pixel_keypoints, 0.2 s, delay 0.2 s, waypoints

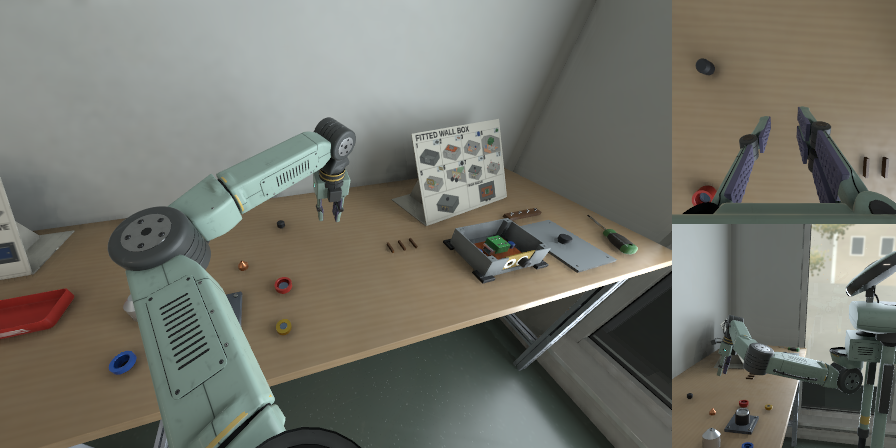R -22 -30 696, -7 61 79, 96 -16 21, 34. Base. Head -16 37. Camera 491, 0 -79 -61

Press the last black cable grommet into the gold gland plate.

R458426570453479541470475541 B500500500 E500500
